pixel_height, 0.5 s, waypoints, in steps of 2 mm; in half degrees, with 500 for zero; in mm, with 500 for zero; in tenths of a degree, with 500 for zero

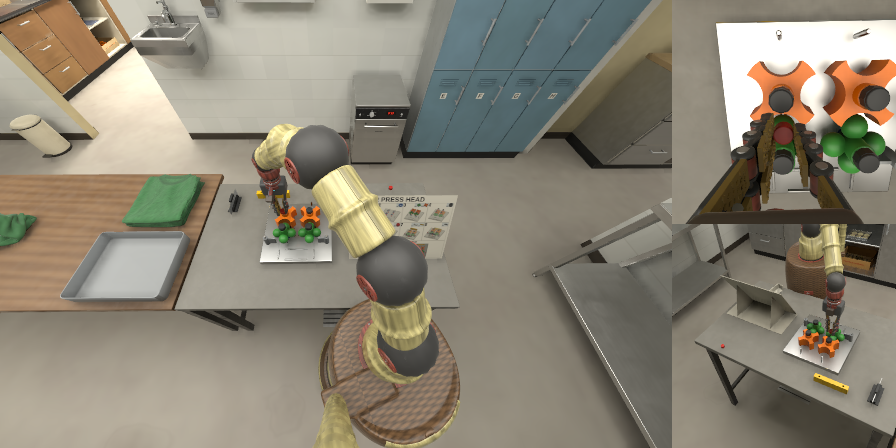R -232 780 586, 0 100 0, 100 0 5, 20. Base. Camera 1738, 0 84 55, 100 0 0

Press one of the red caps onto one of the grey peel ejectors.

R262228468499500500491 B500500500
